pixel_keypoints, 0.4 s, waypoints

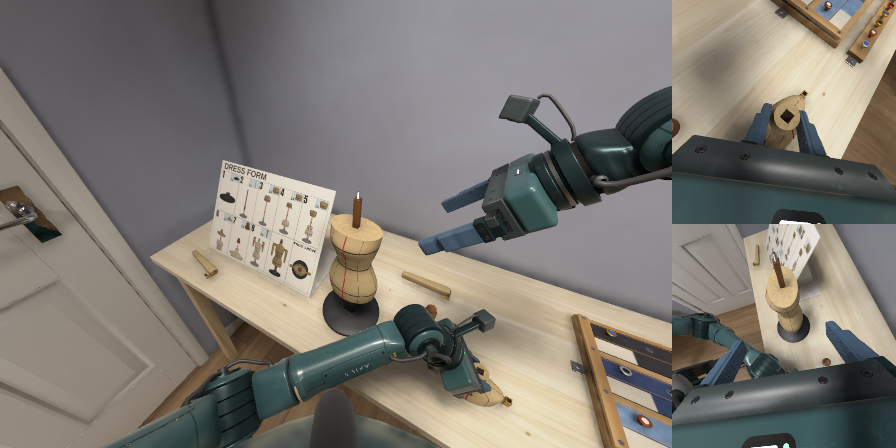R 154 -2 340, -58 34 74, 55 -50 67, 109. L 275 291 455, 70 59 40, -4 59 -80, 35. Base. Camera 557, 0 -80 -60

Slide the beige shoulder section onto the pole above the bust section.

R706439501 L611678469649735477636694469 B500500500
